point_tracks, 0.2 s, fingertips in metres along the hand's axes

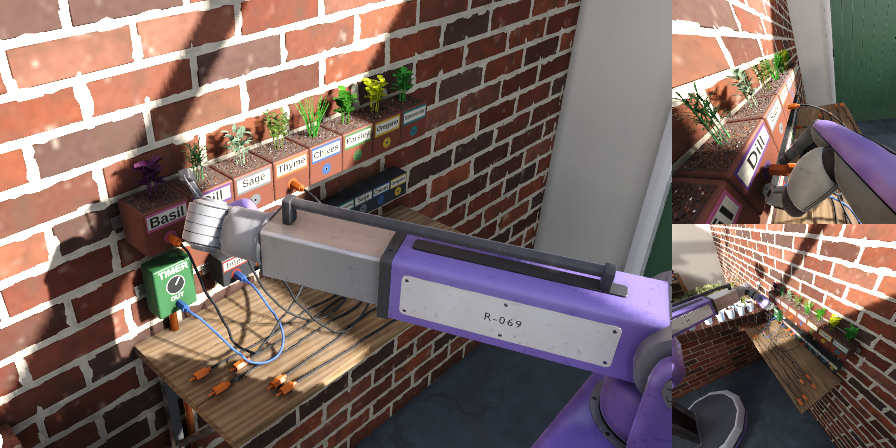R -207 -4 1178, -52 20 83, 78 -27 56, 14, tips 19 22 124, 15 66 123, 7 36 87, -9 32 79, -18 32 71. Base. Camera 878, 0 -85 -53
0: (247.5, 206.5, 1.078)
1: (211.5, 223.5, 1.168)
2: (228.2, 218.4, 1.187)
3 thumb: (0.019, 0.022, 0.124)
4 index: (0.015, 0.066, 0.123)
5 middle: (0.007, 0.036, 0.087)
6 ring: (-0.009, 0.032, 0.079)
7 little: (-0.018, 0.032, 0.071)
base: (0.000, 0.000, 0.000)

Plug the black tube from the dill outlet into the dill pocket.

0: (251.4, 197.2, 1.079)
1: (216.5, 225.0, 1.163)
2: (229.5, 220.2, 1.181)
3 thumb: (0.016, 0.029, 0.123)
6 ring: (-0.009, 0.032, 0.078)
7 little: (-0.017, 0.033, 0.071)
